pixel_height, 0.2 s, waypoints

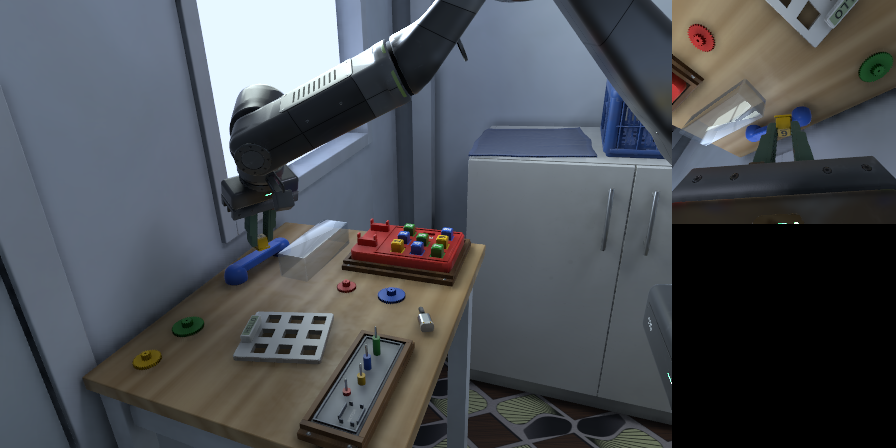R -155 327 740, -18 93 33, -84 2 -54, 18. Camera 430, -3 39 92, 100 8 0

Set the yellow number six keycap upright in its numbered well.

R319223103500479496494
